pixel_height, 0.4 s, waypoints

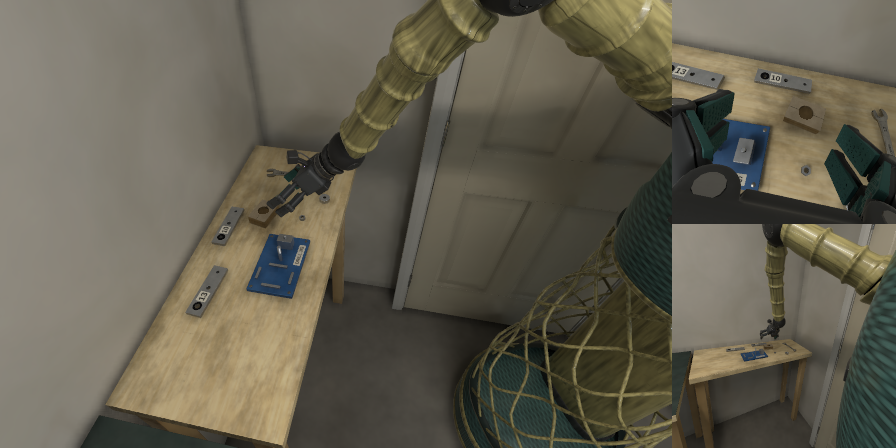R -140 666 721, -70 70 13, 26 8 96, 106. Base. Camera 819, 0 73 68, 100 1 0

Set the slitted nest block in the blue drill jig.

R261194077509519498500 B500500500
